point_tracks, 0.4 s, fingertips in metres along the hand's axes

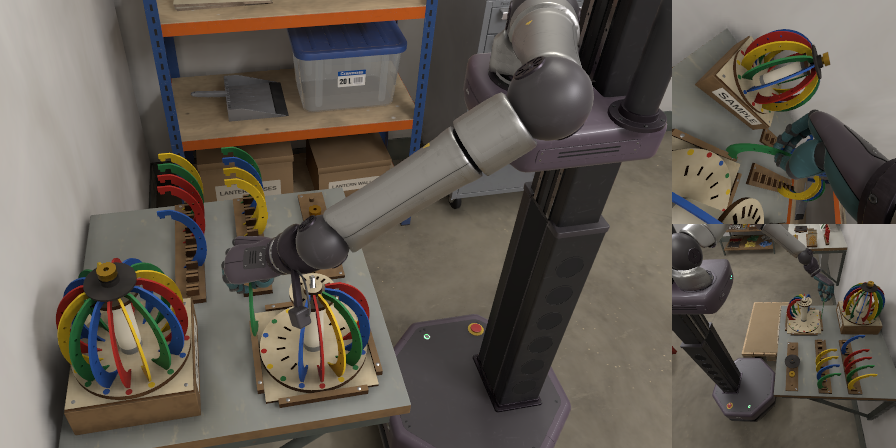R -146 101 1076, -7 32 94, -100 -4 -6, 0, tips 15 38 124, 24 53 125, 6 53 125, -10 38 59, -21 40 54. Base. Camera 991, 1 -74 -67
0: (244.1, 264.2, 0.963)
1: (254.6, 282.9, 1.076)
2: (242.7, 282.5, 1.075)
3 thumb: (0.015, 0.038, 0.124)
4 index: (0.024, 0.053, 0.125)
5 middle: (0.006, 0.053, 0.125)
6 ring: (-0.010, 0.038, 0.059)
7 little: (-0.021, 0.040, 0.054)
base: (0.000, 0.000, 0.000)

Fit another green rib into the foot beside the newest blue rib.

0: (252.5, 294.5, 0.929)
1: (280.1, 314.7, 1.036)
2: (269.9, 309.5, 1.042)
3 thumb: (0.016, 0.049, 0.120)
4 index: (0.022, 0.048, 0.123)
5 middle: (0.006, 0.048, 0.123)
7 little: (-0.020, 0.040, 0.054)
